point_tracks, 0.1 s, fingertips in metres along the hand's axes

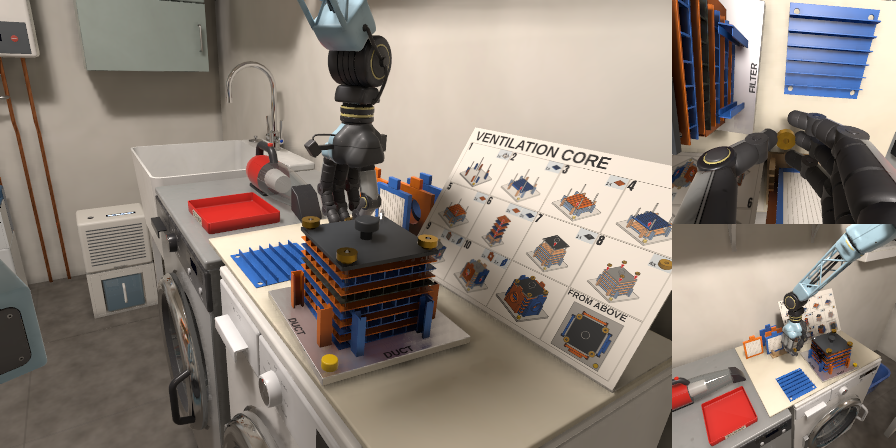R 30 -15 838, -4 93 35, -52 -32 79, 21, tips 0 -20 176, 30 13 176, 0 24 179, -30 13 176. Base. Camera 402, 3 -93 -36
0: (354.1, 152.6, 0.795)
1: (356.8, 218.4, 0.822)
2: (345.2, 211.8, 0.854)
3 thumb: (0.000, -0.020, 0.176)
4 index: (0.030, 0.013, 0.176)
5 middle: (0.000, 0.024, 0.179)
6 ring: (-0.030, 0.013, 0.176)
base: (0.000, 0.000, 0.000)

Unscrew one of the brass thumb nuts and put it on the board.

0: (349.1, 168.0, 0.820)
1: (348.0, 230.2, 0.851)
2: (345.3, 225.4, 0.875)
3 thumb: (0.000, -0.012, 0.173)
5 middle: (0.000, 0.010, 0.174)
